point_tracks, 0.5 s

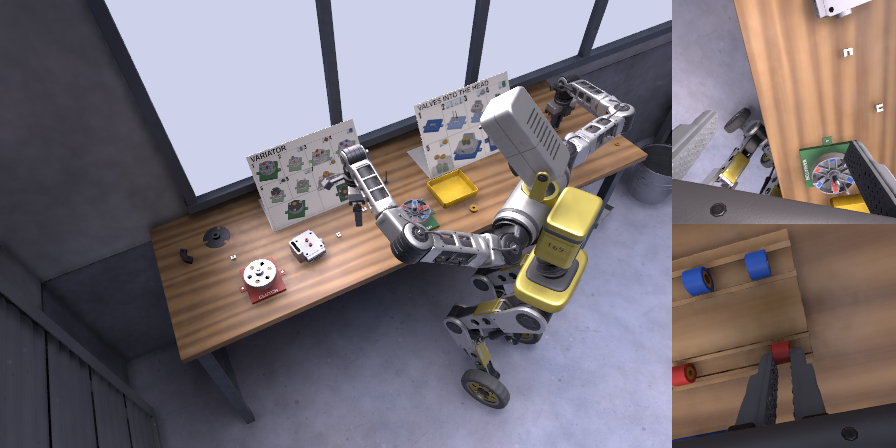R 917 -413 1981, 9 64 76, 91 -36 19, 13. L 68 -50 1448, 9 64 77, -1 -77 64, 110. Base. Camera 1371, -9 -63 -77
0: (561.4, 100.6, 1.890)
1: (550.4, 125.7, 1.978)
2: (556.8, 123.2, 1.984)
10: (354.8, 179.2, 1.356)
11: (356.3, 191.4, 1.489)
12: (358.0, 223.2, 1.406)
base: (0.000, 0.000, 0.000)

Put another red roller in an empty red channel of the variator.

0: (565.0, 88.1, 1.843)
1: (554.8, 114.0, 1.933)
2: (558.8, 112.4, 1.936)
